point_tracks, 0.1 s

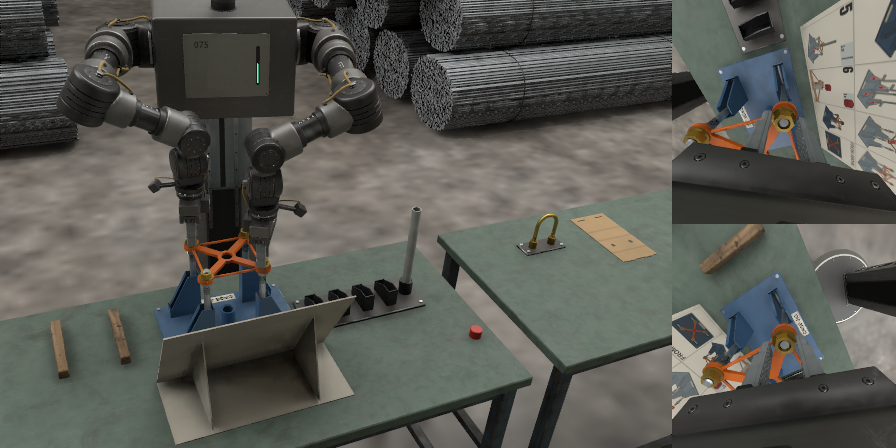R -353 31 1749, -7 84 54, -12 -54 83, 34. L -174 81 1696, -7 84 54, -9 53 -84, 34. Base. Camera 1230, 7 -84 -54
0: (189.2, 193.5, 1.684)
1: (190.6, 241.8, 1.726)
2: (191.7, 229.5, 1.772)
10: (262.5, 214.2, 1.631)
11: (259.9, 263.4, 1.673)
12: (263.8, 250.4, 1.718)
base: (0.000, 0.000, 0.000)

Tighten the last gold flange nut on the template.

0: (189.3, 193.5, 1.685)
1: (196.3, 241.0, 1.732)
2: (186.4, 230.3, 1.768)
10: (262.3, 214.2, 1.631)
11: (265.4, 263.2, 1.675)
12: (258.0, 250.6, 1.716)
